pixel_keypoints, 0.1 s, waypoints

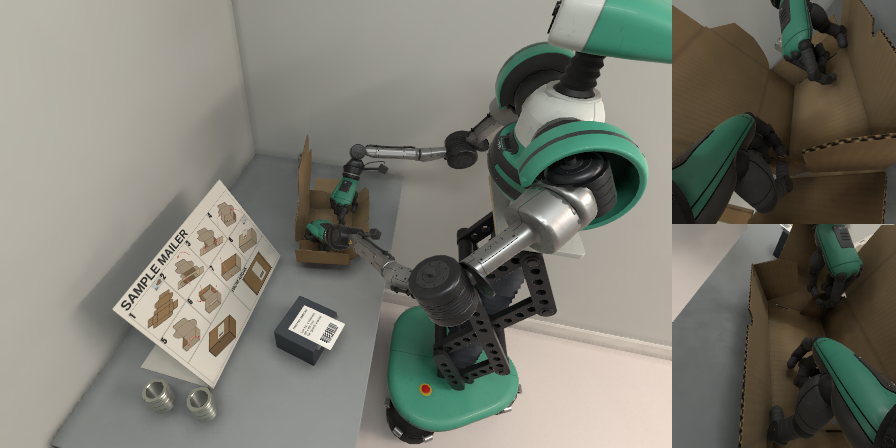R 43 -19 1269, 7 75 65, -50 59 -63, 36, tips 14 12 112, 15 82 113, 6 44 74, -10 40 66, -22 39 60. L -55 67 1128, -33 61 72, 32 79 -52, 0, tips 15 -37 105, 19 -52 109, 7 -45 63, -10 -43 56, -22 -41 51. Base. Camera 878, 2 -72 -69

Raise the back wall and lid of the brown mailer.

R517455485524490487514506483t502499500i500501500m500500500r500500500l500500500 L494502498482543498480535498t506483490i504517486m500500500r500501500l500500500 B500500500
